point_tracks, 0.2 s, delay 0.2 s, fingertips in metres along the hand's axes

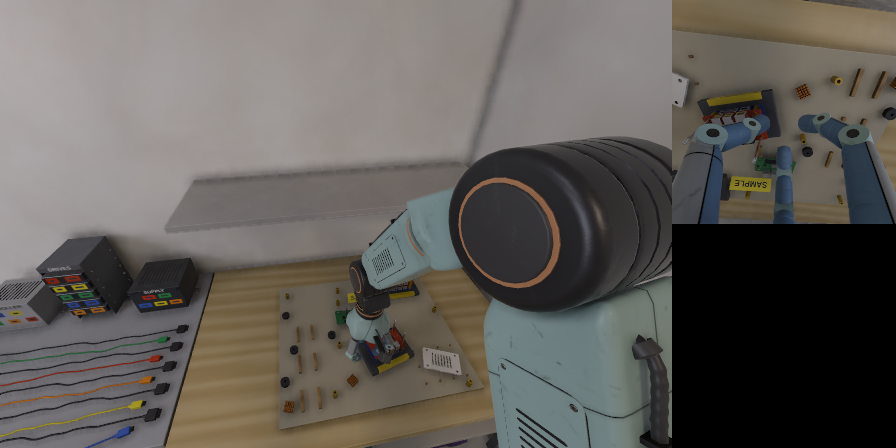R 71 303 644, 0 82 57, -97 -14 20, 36, tips 0 -26 147, 22 13 146, -23 13 147. Base. Camera 734, 0 -83 -56
0: (367.3, 316.6, 0.575)
1: (375.3, 349.7, 0.638)
2: (352.6, 344.2, 0.650)
3 thumb: (0.000, -0.026, 0.147)
4 index: (0.022, 0.013, 0.146)
5 middle: (-0.023, 0.013, 0.147)
base: (0.000, 0.000, 0.000)

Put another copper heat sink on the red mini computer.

0: (351.7, 337.6, 0.590)
1: (360.4, 363.2, 0.662)
2: (338.6, 367.5, 0.653)
4 index: (0.022, 0.013, 0.147)
